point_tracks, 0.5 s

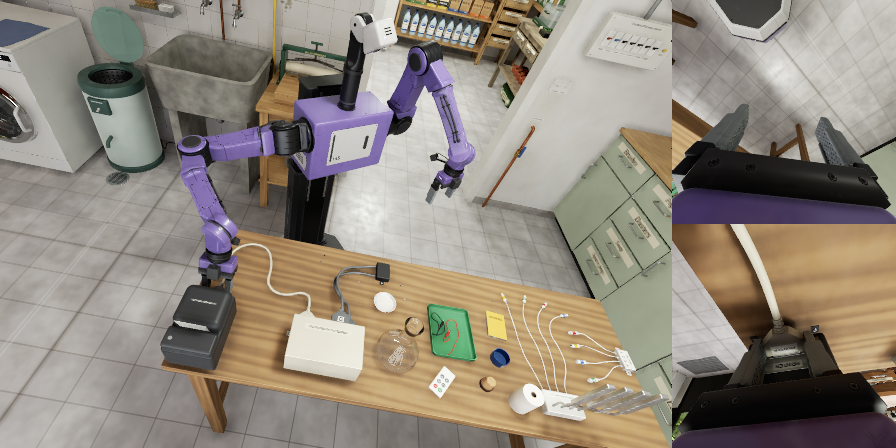R -347 200 995, -19 88 44, 98 19 3, 53. L 403 -107 1330, -16 67 72, 86 -27 44, 94. Base. Camera 1790, 16 -67 -72
0: (217.8, 257.1, 0.942)
1: (204.0, 289.0, 0.994)
2: (228.7, 293.6, 0.996)
10: (450.5, 171.7, 1.243)
11: (448.5, 192.4, 1.355)
12: (427.4, 199.3, 1.305)
base: (0.000, 0.000, 0.000)

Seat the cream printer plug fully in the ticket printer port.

0: (218.2, 256.8, 0.941)
1: (202.7, 288.2, 0.994)
2: (231.1, 293.5, 0.996)
10: (450.4, 171.5, 1.243)
11: (448.5, 192.2, 1.355)
12: (427.4, 199.1, 1.305)
base: (0.000, 0.000, -0.001)
